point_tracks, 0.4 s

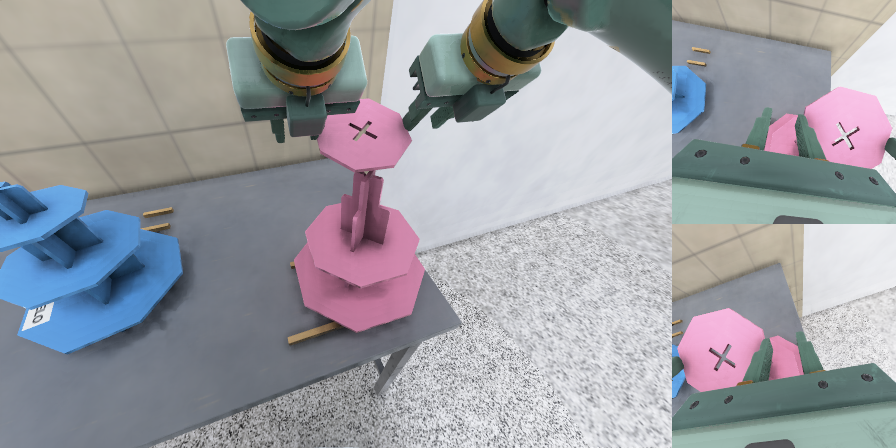R 126 -149 343, -15 9 99, 97 -16 16, 34. L -51 -122 314, -18 9 98, 97 -17 19, 34. Base. Head 0 46. Camera 464, 0 -70 -72
0: (488.9, 52.7, 0.225)
1: (406.0, 120.3, 0.339)
2: (440.6, 117.0, 0.347)
10: (299.3, 59.7, 0.196)
11: (316.3, 127.6, 0.319)
12: (275.1, 131.3, 0.308)
base: (0.000, 0.000, 0.000)
head: (-0.001, 0.798)

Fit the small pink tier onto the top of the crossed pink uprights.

0: (514.2, 93.6, 0.208)
1: (412.7, 147.7, 0.319)
2: (448.9, 142.2, 0.331)
10: (323.5, 113.4, 0.174)
11: (329.6, 159.3, 0.297)
12: (284.3, 167.1, 0.285)
